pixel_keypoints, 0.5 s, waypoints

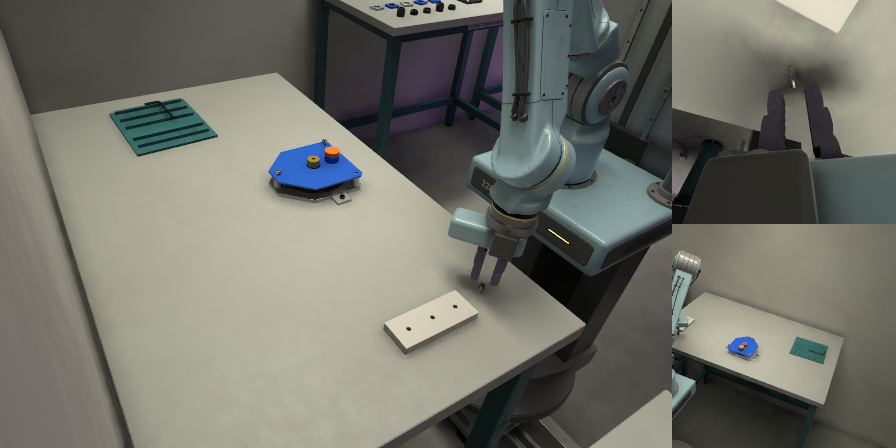R 233 76 752, -10 83 54, -92 -29 28, 18. Base. Camera 543, 6 -78 -62

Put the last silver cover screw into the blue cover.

R671485516661591515637579515 B500500500
